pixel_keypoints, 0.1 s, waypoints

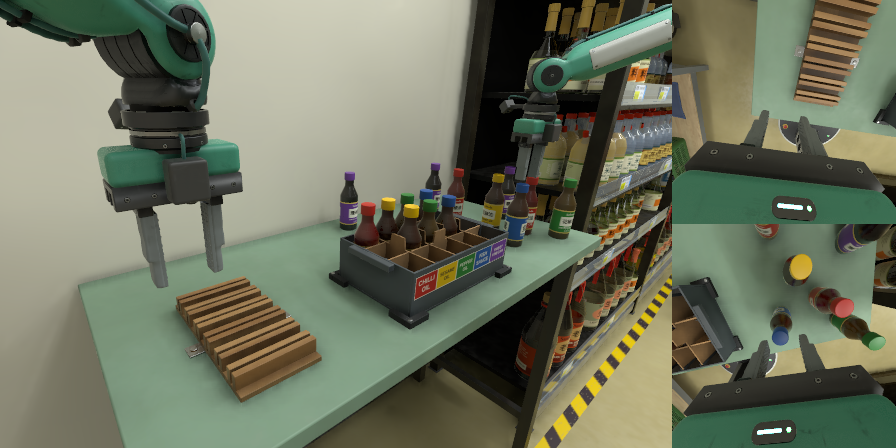R 441 -117 848, -2 94 35, 82 -18 54, 44. L -150 42 373, -1 94 34, 78 -21 59, 44. Base. Camera 353, 2 -94 -35

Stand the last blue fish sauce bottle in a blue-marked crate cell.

R696359507677440506693435506 L335382499382548500318574499 B500500500
